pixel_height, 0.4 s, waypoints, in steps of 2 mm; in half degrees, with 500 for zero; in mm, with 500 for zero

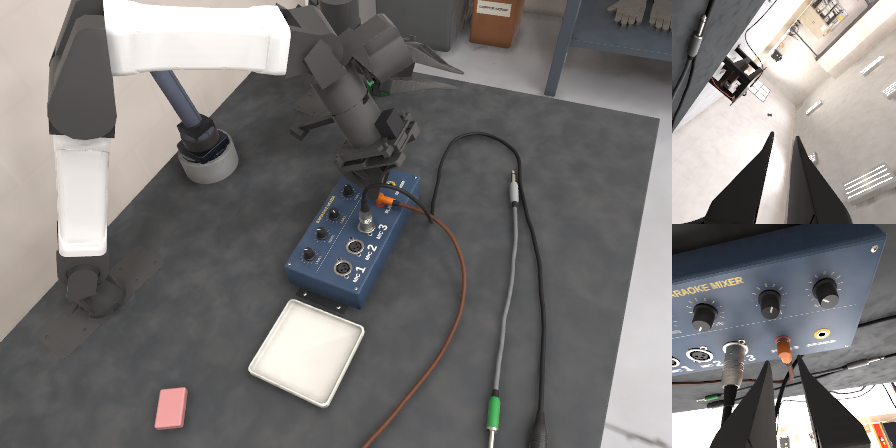R -4 557 515, 42 88 -22, 44 1 90, 26. L 124 475 646, 84 5 -54, 32 -85 42, 20. Camera 1439, -9 78 62, 99 11 0

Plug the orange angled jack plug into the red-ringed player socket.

R358148474500501499499 L452078482500500500500
